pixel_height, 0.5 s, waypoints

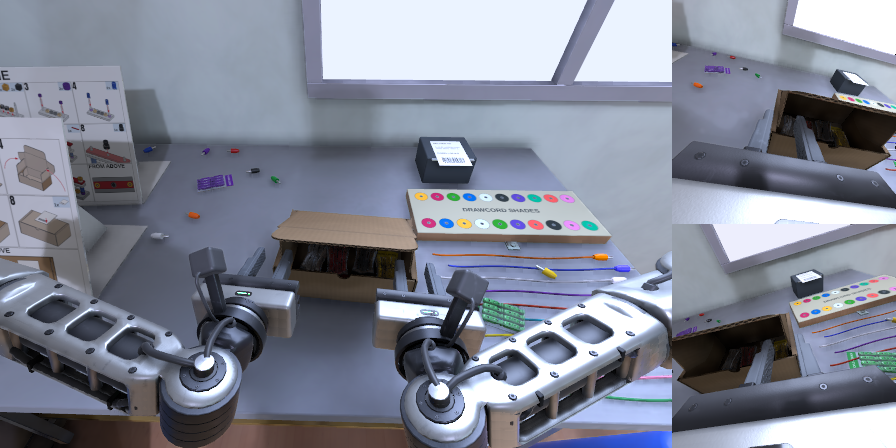R 109 341 268, 12 28 95, 99 1 -12, 30. L -91 341 292, 12 27 96, 99 0 -12, 30. Base. Head 2 43. Camera 465, 0 68 73, 100 0 0

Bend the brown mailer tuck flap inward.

R445267120489453492485 L323273137501531544488 B500500500
